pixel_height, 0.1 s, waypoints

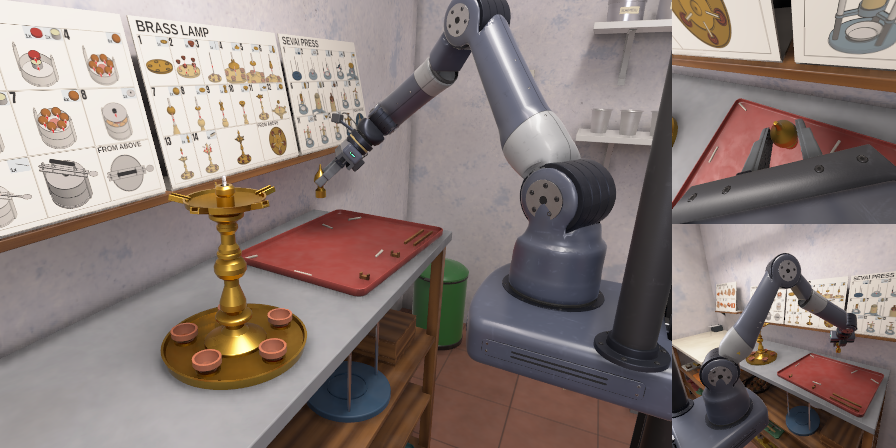R -39 262 1168, -72 69 -2, -3 -1 100, 35. Base. Camera 427, 0 31 95, 100 0 0

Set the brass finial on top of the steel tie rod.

R310172198500469500473 B500499500
